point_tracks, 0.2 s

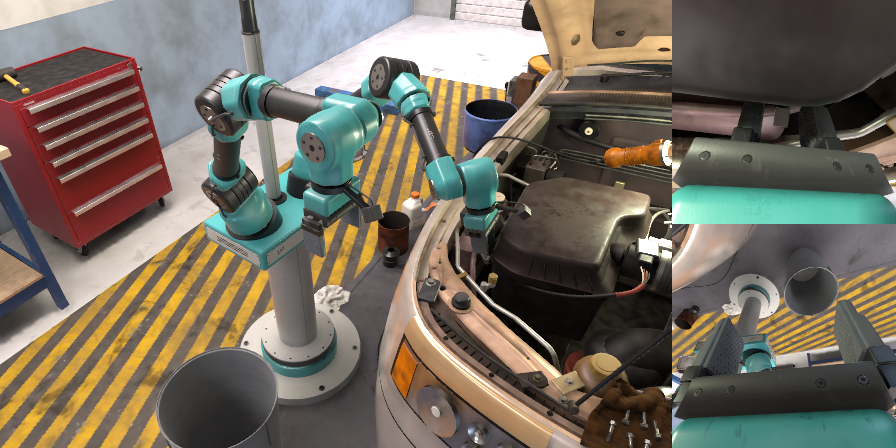R -3 16 897, 5 80 60, -63 49 -60, 94. L 371 49 1250, 22 84 49, -54 53 -65, 36. Camera 1802, -4 -80 -60
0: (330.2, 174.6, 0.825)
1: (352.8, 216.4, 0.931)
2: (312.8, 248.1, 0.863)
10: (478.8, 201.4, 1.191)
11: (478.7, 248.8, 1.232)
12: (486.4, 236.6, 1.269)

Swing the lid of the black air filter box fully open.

0: (330.1, 174.6, 0.825)
1: (352.8, 216.5, 0.931)
2: (312.8, 248.1, 0.863)
10: (478.6, 200.2, 1.190)
11: (481.1, 244.0, 1.242)
12: (483.8, 239.7, 1.255)
